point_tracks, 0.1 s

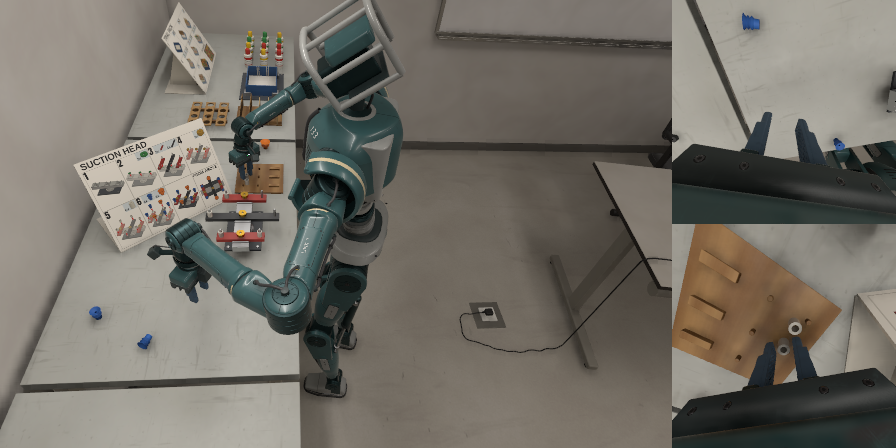R -342 -190 1661, -8 69 72, -65 51 -56, 24. L -345 169 1094, -7 69 72, 37 -65 66, 34. Base. Camera 1970, 7 -69 -72
0: (243.1, 147.6, 1.574)
1: (249.8, 170.6, 1.673)
2: (240.8, 175.7, 1.648)
10: (189.8, 260.3, 1.008)
11: (204.0, 282.2, 1.112)
12: (191.6, 298.5, 1.076)
base: (0.000, 0.000, 0.000)

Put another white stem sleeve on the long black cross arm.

0: (243.1, 147.5, 1.574)
1: (249.6, 170.7, 1.672)
2: (241.0, 175.6, 1.649)
